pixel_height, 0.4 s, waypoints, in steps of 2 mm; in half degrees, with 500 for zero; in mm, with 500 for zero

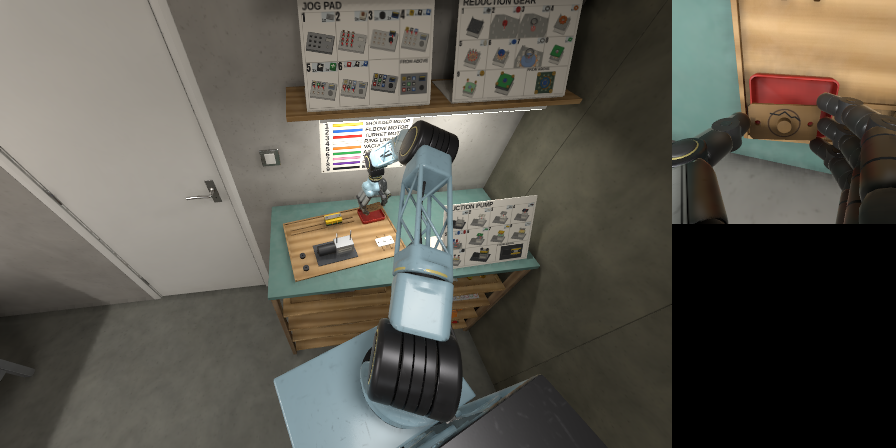R 191 947 957, 7 100 2, -96 7 -28, 79, tips 0 -52 176, 30 45 179, 0 51 178, -30 45 178. Camera 1916, 0 75 66, 100 0 0

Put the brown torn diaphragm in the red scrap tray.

R372208472500500500486t500506499i500499500m500493499r500499500
